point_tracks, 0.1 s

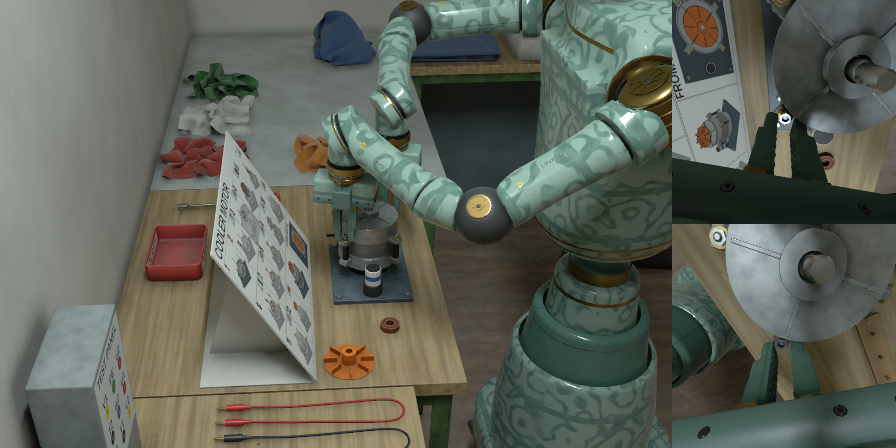R 109 -45 1624, 2 85 53, -98 -9 18, 14. L 17 17 1527, -1 84 54, 98 11 -17, 14. Base. Camera 946, -1 -85 -53
0: (390.8, 146.1, 1.560)
1: (398.4, 201.2, 1.621)
2: (381.3, 199.7, 1.627)
10: (344.9, 175.7, 1.462)
11: (353.2, 233.0, 1.524)
12: (335.2, 230.9, 1.529)
base: (0.000, 0.000, 0.000)

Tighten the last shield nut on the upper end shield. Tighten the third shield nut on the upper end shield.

0: (391.2, 146.0, 1.560)
1: (398.5, 201.3, 1.620)
2: (381.5, 199.4, 1.627)
10: (344.8, 175.7, 1.462)
11: (353.0, 233.2, 1.523)
12: (335.2, 230.7, 1.530)
